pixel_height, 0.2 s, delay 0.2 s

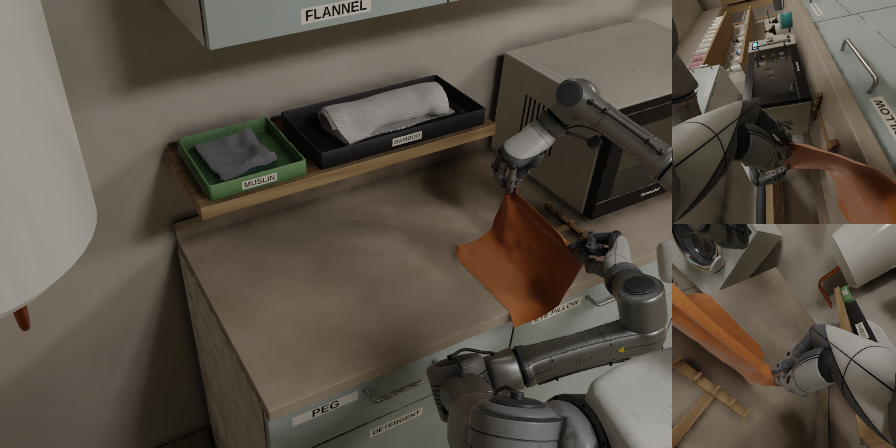R 374 847 1253, -12 96 25, -89 1 -45, 0, tips 18 48 134, 27 55 136, 7 53 137, -12 51 132. L 471 879 1060, -58 40 71, -69 24 -69, 0, tips 20 -55 130, 28 -62 137, 6 -52 133, -11 -46 60. Base. Camera 996, 0 61 80, 100 1 0

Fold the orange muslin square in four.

R508184148501500500501t505536479i491475487m497486492r500500500 L574251116500500499500t503474484i492526489m499513492r500500500 B500500500
